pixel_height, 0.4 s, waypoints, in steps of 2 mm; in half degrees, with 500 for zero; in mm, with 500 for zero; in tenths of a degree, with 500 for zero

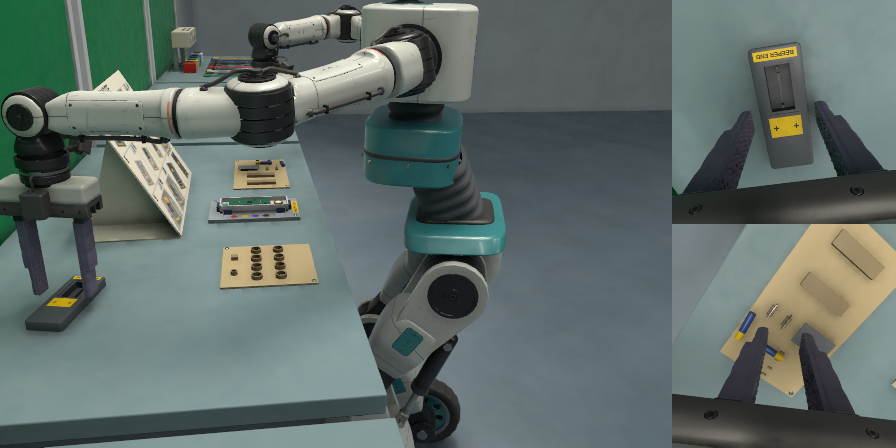R -175 370 1509, 0 100 0, -80 0 -60, 35. L -396 417 780, 0 100 0, 100 0 -8, 66. Base. Camera 1252, 1 37 93, 100 -2 0

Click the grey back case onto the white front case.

R266139441 L066295409500500500500 B500500500
